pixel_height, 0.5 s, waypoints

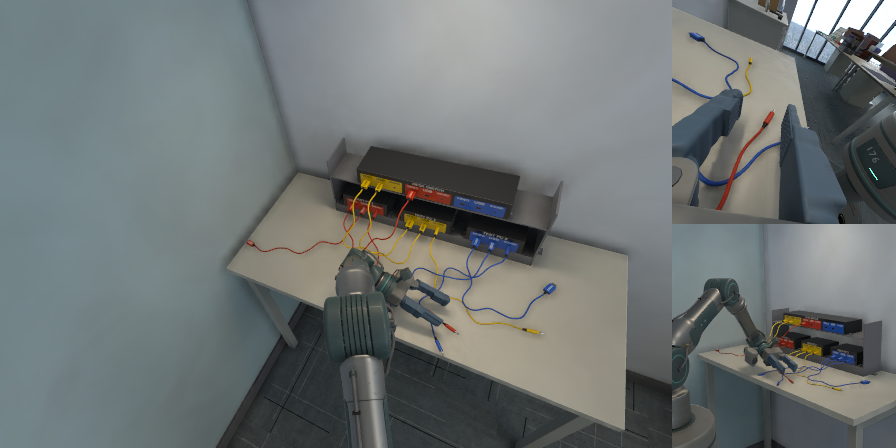R 143 895 393, 79 31 -52, -52 -9 -85, 51. Base. Camera 945, -10 77 63, 99 13 0

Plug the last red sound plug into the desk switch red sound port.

R449325026500504499472 B500500500
